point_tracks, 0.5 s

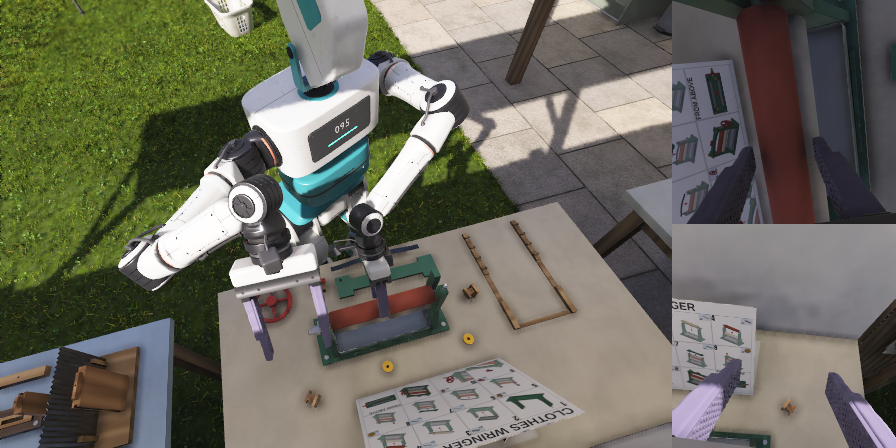R -65 203 551, 19 93 32, -98 21 -3, 89. L 116 206 852, 19 83 52, -18 -49 85, 61. Base. Camera 1017, -9 -54 -84
0: (279.2, 281.3, 0.512)
1: (328.3, 335.7, 0.552)
2: (265.3, 350.2, 0.549)
10: (373.3, 266.7, 0.790)
11: (374.9, 291.3, 0.887)
12: (384.0, 312.9, 0.817)
base: (0.000, 0.000, 0.000)

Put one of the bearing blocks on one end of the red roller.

0: (279.1, 280.9, 0.512)
1: (328.2, 335.4, 0.552)
2: (265.1, 349.8, 0.549)
10: (390.4, 240.6, 0.759)
11: (387.0, 270.7, 0.853)
12: (405.1, 287.8, 0.789)
